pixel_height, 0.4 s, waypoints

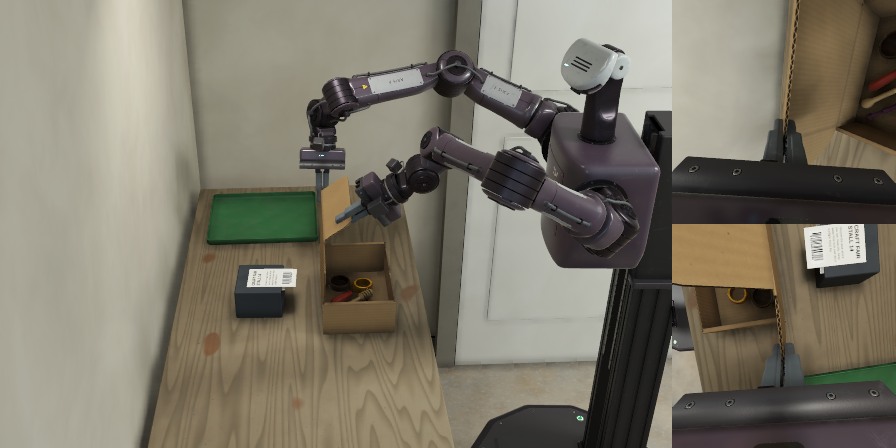R -45 1045 1900, -3 95 -31, -100 -2 3, 2. L 4 967 1652, -81 58 7, 58 81 3, 2. Base. Camera 1241, -1 51 86, 100 1 0

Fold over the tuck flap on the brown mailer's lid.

R321196196499500499498 L344225257497500540498 B500500500
